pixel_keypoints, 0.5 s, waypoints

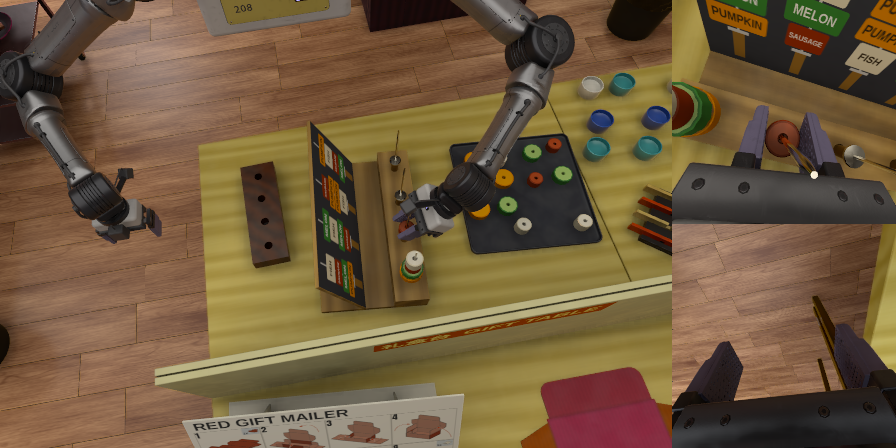R -466 16 1074, 5 41 91, 99 -16 1, 94. L 149 6 1001, -62 44 65, -20 -89 41, 32. Base. Camera 1047, -5 -41 -91

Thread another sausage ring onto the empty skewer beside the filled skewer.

R274474500 L609466513563485515570525510 B500500500
